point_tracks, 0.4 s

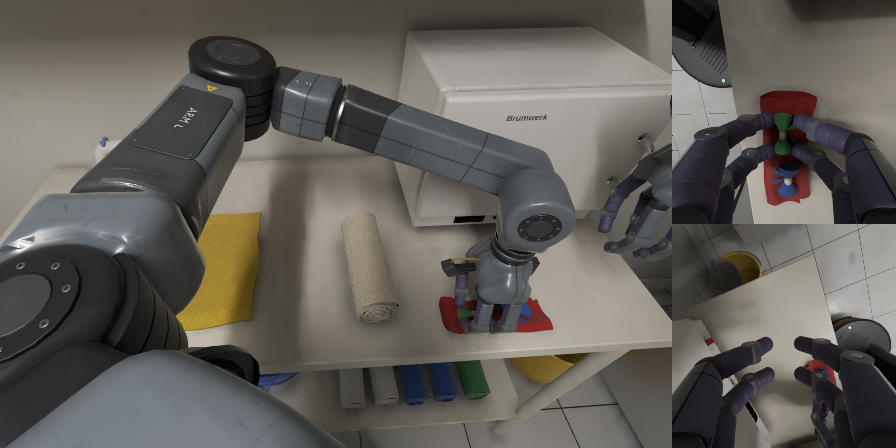R 496 23 593, 0 68 73, -28 71 -65, 26, tips 22 -22 176, 22 22 176, -22 23 176, -22 -23 176. L 258 161 640, 0 68 73, -1 -73 68, 22, tips 22 21 175, 22 -21 175, -22 -20 174, -22 21 174. Head 41 47. Camera 605, 0 -68 -73
0: (673.9, 183.0, 0.505)
1: (620.0, 226.8, 0.608)
2: (627.1, 246.3, 0.578)
3: (0.022, -0.022, 0.176)
4: (0.022, 0.022, 0.176)
5: (-0.022, 0.023, 0.176)
6: (-0.022, -0.023, 0.176)
10: (495.8, 272.5, 0.553)
11: (470.8, 299.7, 0.655)
12: (477.3, 320.4, 0.626)
13: (0.022, 0.021, 0.175)
14: (0.022, -0.021, 0.175)
15: (-0.022, -0.020, 0.174)
16: (-0.022, 0.021, 0.174)
head: (0.719, 0.821)

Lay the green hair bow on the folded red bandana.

0: (673.9, 182.9, 0.505)
1: (620.0, 226.7, 0.608)
2: (627.1, 246.3, 0.578)
4: (0.022, 0.023, 0.176)
10: (495.9, 272.4, 0.553)
11: (469.6, 295.8, 0.660)
12: (478.6, 324.6, 0.620)
13: (0.022, 0.031, 0.176)
14: (0.022, -0.031, 0.176)
15: (-0.022, -0.031, 0.175)
16: (-0.022, 0.031, 0.176)
